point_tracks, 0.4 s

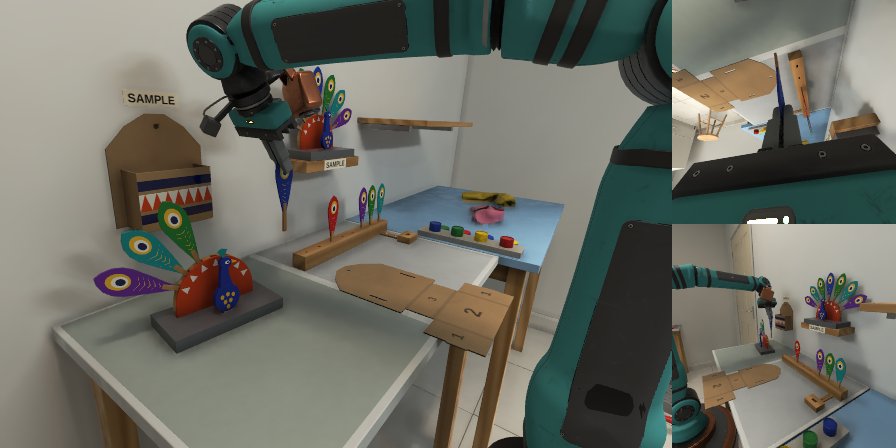R -98 -111 664, 29 70 65, -77 -22 59, 3. Camera 1150, 4 -96 -29
0: (255.0, 105.9, 0.586)
1: (287.1, 165.1, 0.657)
2: (279.0, 163.6, 0.670)

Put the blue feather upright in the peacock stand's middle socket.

0: (187.0, 75.4, 0.505)
1: (232.4, 147.0, 0.573)
2: (225.8, 145.9, 0.586)
